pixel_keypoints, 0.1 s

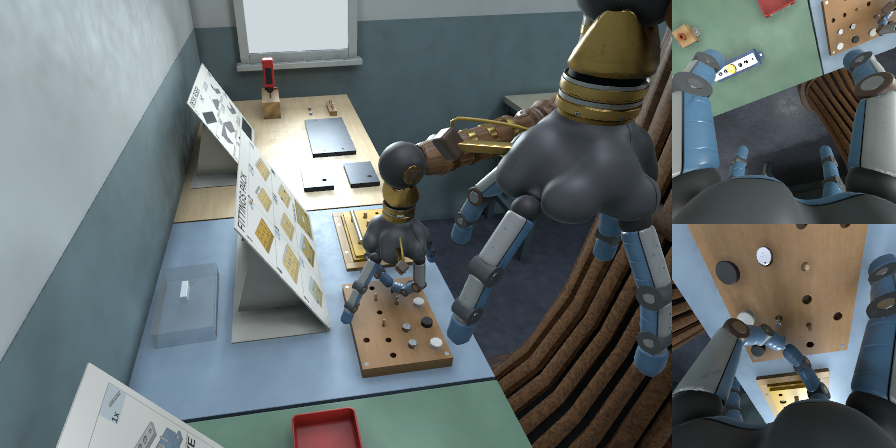R 117 132 942, 1 83 56, -68 -40 61, 2, tips 0 -11 163, 132 0 168, 0 11 163, -132 0 168. L 208 60 460, 2 83 56, -52 -47 71, 195, tips 0 110 179, 110 0 179, 0 -110 179, -110 0 179. Base. Camera 672, -2 -83 -56

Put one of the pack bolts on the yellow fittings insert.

R559515492558588495552582491t500502499i500500500m500497497r500500500 B500500500
